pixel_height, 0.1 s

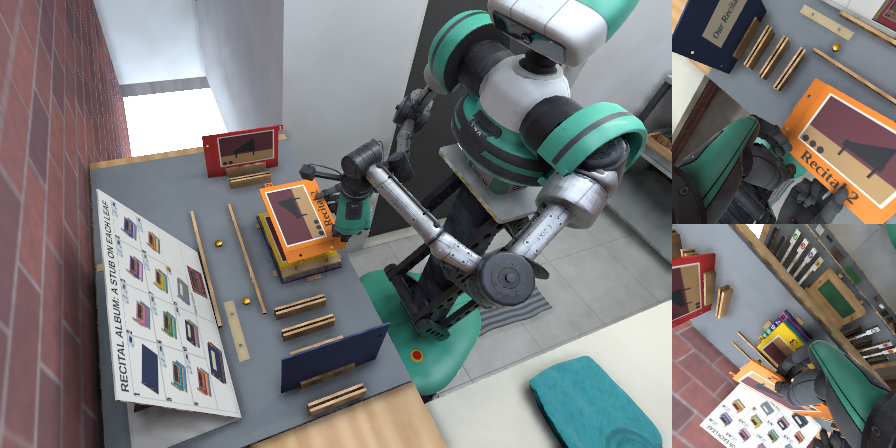R 36 745 755, -90 -12 -41, -18 98 12, 0, tips 15 41 124, 23 55 125, 6 55 125, -10 43 56, -22 42 51. L 82 715 657, -8 77 64, -9 -64 76, 18, tips 15 -31 125, 23 -63 125, 6 -63 126, -10 -40 66, -22 -40 59. Base. Camera 868, 8 74 67, 99 -11 0

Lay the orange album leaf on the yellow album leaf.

R317199118501501500500t504524489i498488495m499487493r500500500l500500500 L337222143500500500498t500498500i500501500m500502500r500500500l500500500 B500500500
